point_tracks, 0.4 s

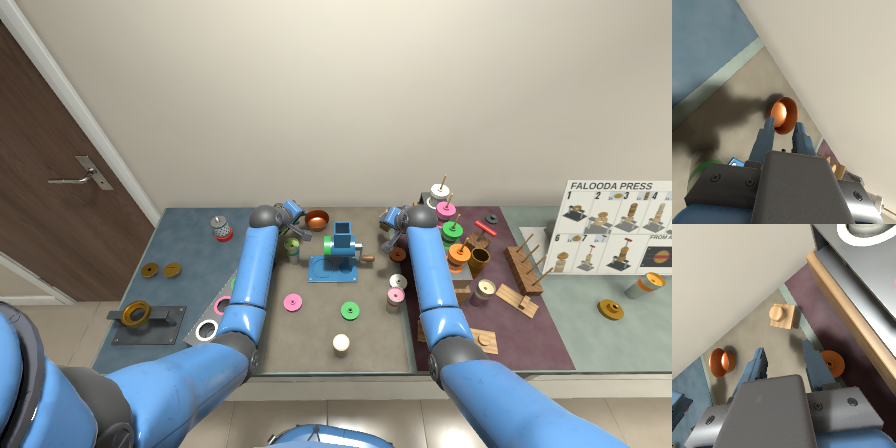R 173 -2 939, -12 3 99, 88 46 9, 51. L -118 -25 958, 24 -7 97, 66 -72 -22, 28. Base. Camera 844, 0 -63 -77
0: (404.1, 221.0, 0.819)
1: (380.8, 217.1, 0.935)
2: (400.8, 227.7, 0.942)
10: (281.9, 217.0, 0.842)
11: (302.5, 209.6, 0.953)
12: (292.8, 220.7, 0.963)
base: (0.000, 0.000, 0.000)

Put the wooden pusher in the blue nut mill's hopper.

0: (403.2, 220.1, 0.831)
1: (380.8, 213.4, 0.947)
2: (402.3, 219.2, 0.954)
10: (287.4, 210.8, 0.858)
11: (304.6, 208.4, 0.974)
12: (299.8, 222.6, 0.974)
